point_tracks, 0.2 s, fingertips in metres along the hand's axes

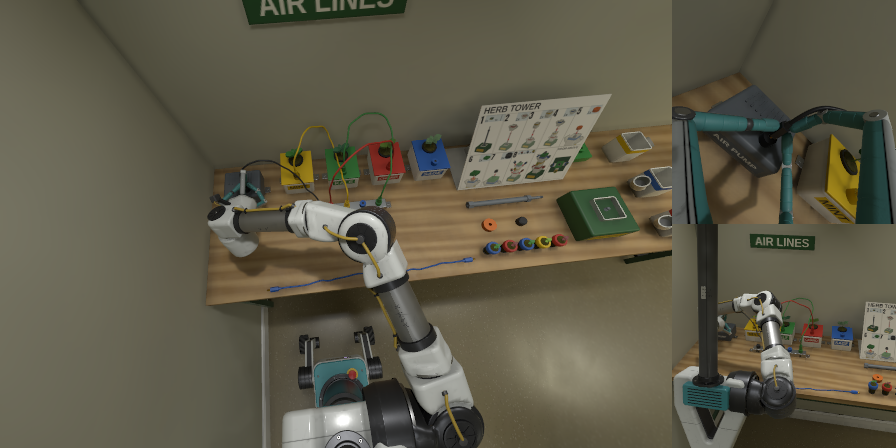R -317 -155 865, -22 -67 71, 93 -37 -6, 13, tips 0 -13 167, 11 9 166, -7 9 167. Base. Camera 849, 0 -36 -93
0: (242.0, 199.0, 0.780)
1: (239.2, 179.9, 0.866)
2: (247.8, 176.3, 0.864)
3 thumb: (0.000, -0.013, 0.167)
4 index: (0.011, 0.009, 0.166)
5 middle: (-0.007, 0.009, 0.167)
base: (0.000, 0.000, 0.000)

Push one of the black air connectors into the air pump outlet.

0: (242.4, 200.7, 0.784)
1: (241.2, 181.0, 0.870)
2: (246.4, 178.8, 0.869)
3 thumb: (0.000, -0.002, 0.161)
4 index: (0.003, 0.001, 0.161)
5 middle: (-0.001, 0.000, 0.161)
